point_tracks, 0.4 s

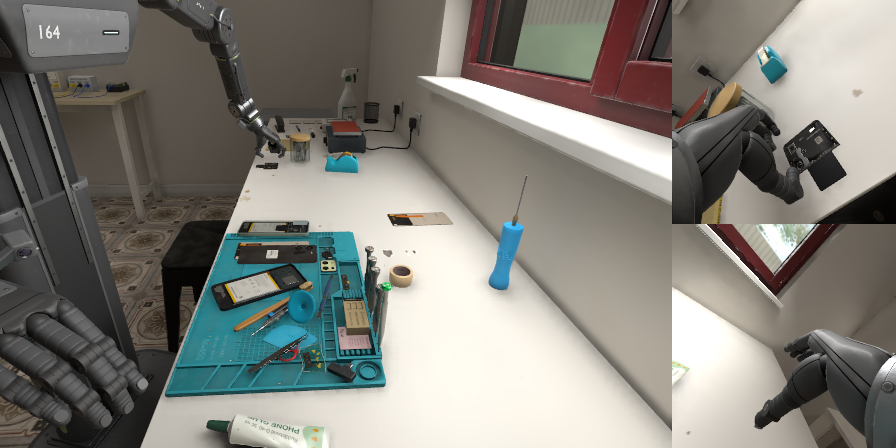R -178 125 276, 49 84 21, 80 -34 -50, 81, tips 13 -10 103, 18 89 104, 3 90 105, -11 90 102, -24 88 86. L -233 -235 1355, -6 89 44, -100 -2 -9, 32, tips 13 -9 92, 13 -70 92, 5 -36 62, -8 -34 55, -18 -33 50. Base. Camera 1180, 2 -89 -45
0: (-22.5, 258.7, 0.250)
1: (61.7, 401.3, 0.301)
2: (127.6, 385.6, 0.250)
3: (0.013, -0.010, 0.103)
4: (0.018, 0.089, 0.104)
5: (0.003, 0.090, 0.105)
6: (-0.011, 0.090, 0.102)
7: (-0.024, 0.088, 0.086)
10: (269.4, 123.6, 1.302)
11: (262.7, 157.1, 1.353)
12: (277.3, 157.6, 1.358)
13: (0.013, -0.009, 0.092)
14: (0.013, -0.070, 0.092)
15: (0.005, -0.036, 0.062)
16: (-0.008, -0.034, 0.055)
17: (-0.018, -0.033, 0.050)
base: (0.000, 0.000, 0.000)

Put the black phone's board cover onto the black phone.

0: (-22.7, 259.1, 0.250)
1: (61.7, 401.6, 0.301)
2: (127.5, 386.0, 0.250)
10: (269.5, 127.2, 1.306)
11: (263.0, 160.5, 1.357)
12: (277.6, 161.0, 1.362)
13: (0.013, -0.009, 0.091)
14: (0.013, -0.070, 0.091)
15: (0.005, -0.037, 0.062)
